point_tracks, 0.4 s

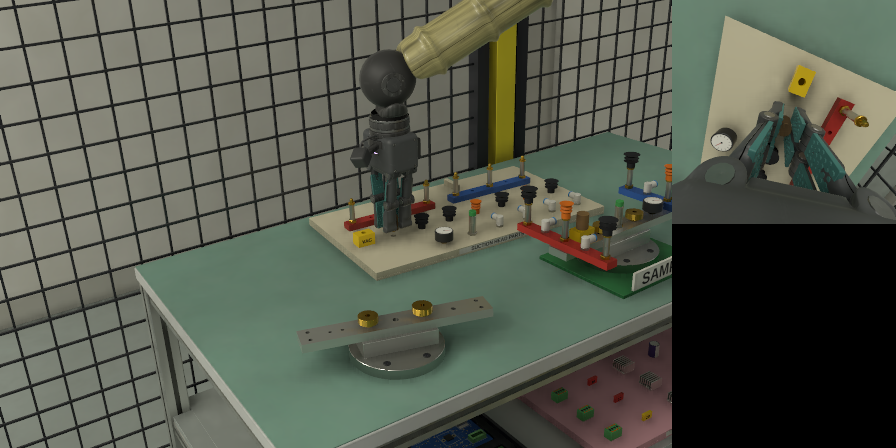R 93 -12 1292, 6 91 41, -50 -33 80, 13. Base. Camera 570, -7 -91 -41
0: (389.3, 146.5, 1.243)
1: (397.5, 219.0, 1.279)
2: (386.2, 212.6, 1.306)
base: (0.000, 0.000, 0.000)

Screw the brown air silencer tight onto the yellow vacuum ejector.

0: (381.0, 133.2, 1.228)
1: (389.6, 204.4, 1.273)
2: (378.4, 202.9, 1.282)
